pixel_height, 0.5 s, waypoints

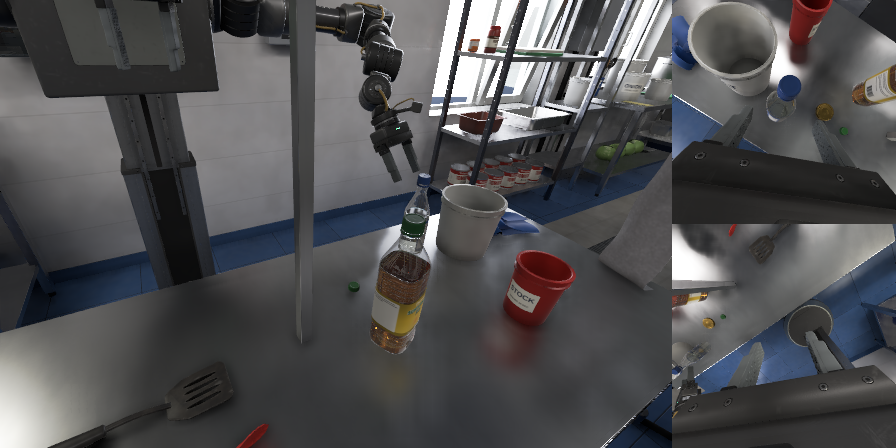R -268 60 527, 0 100 0, -99 0 -12, 59. L 193 314 779, 44 81 -38, -65 0 -76, 83. Camera 533, 2 52 85, 100 -5 0

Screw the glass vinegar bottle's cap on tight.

R146118392500486500500 L396205119463491454500
